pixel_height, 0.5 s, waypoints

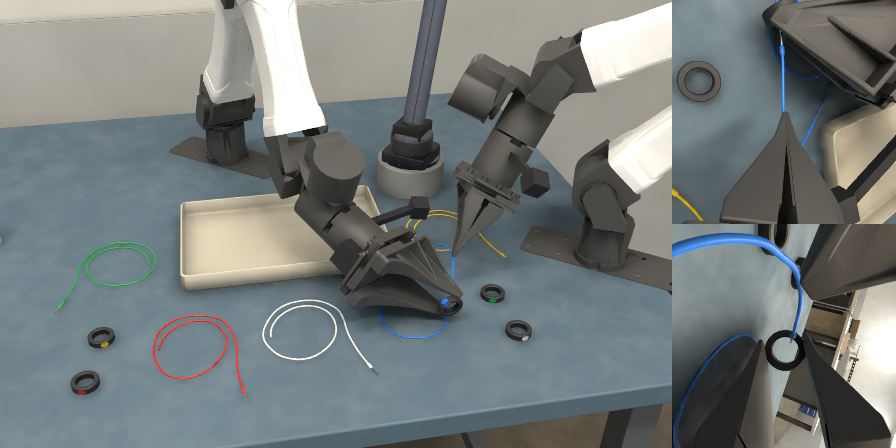R 123 528 670, 67 41 -62, 48 -88 -5, 28. L 143 501 735, -48 83 -29, -87 -43 21, 0. Camera 553, 0 54 84, 100 1 0

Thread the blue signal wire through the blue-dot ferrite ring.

R445297026500500500490 L456263044499500499501
